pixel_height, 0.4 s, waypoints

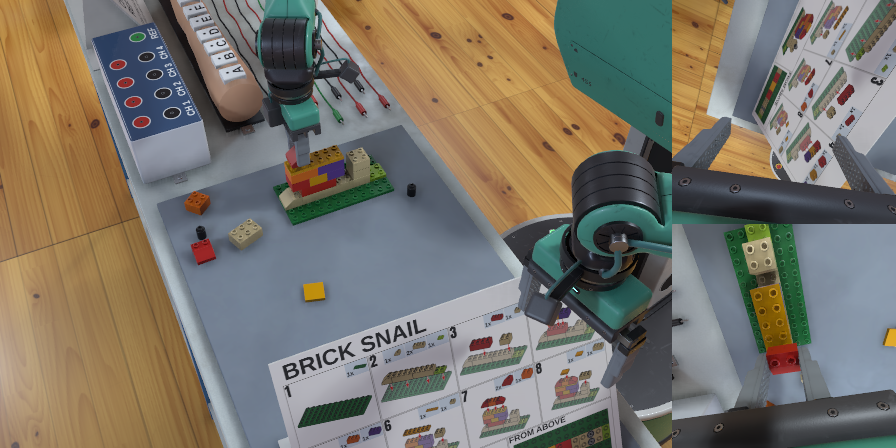R -90 884 935, 1 100 0, 37 -1 -93, 31. L 225 722 467, 0 100 0, -58 0 81, 110. Base. Camera 1020, -3 75 66, 100 3 0

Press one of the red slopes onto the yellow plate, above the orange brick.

R294149134500497501470 L568335298500500500500 B500500500
